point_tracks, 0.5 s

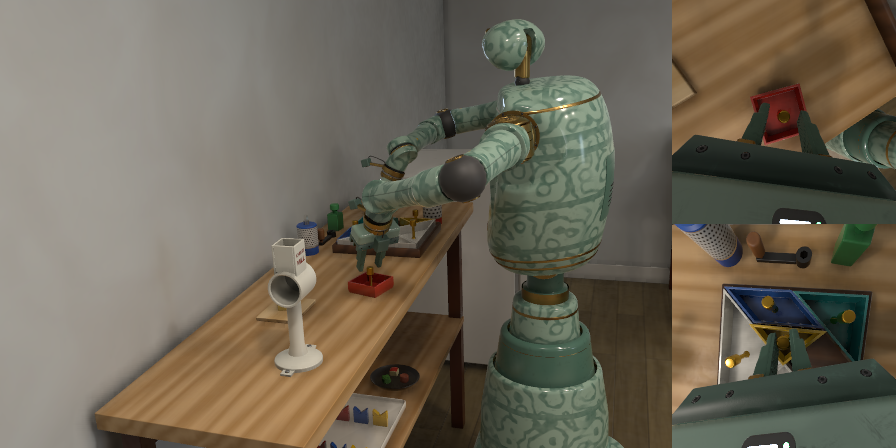R 114 -29 2212, -38 88 30, 7 -29 95, 17. L 83 99 1842, -11 77 63, 90 -18 38, 40. Base. Camera 709, -7 -95 -29
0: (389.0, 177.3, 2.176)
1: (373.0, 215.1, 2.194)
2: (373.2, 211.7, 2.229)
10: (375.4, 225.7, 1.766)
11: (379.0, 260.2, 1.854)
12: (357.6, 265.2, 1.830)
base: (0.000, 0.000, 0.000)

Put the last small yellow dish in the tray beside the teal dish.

0: (389.5, 184.7, 2.182)
1: (373.5, 221.5, 2.208)
2: (373.6, 219.6, 2.227)
10: (375.8, 233.4, 1.773)
11: (379.4, 267.5, 1.860)
12: (358.0, 272.5, 1.837)
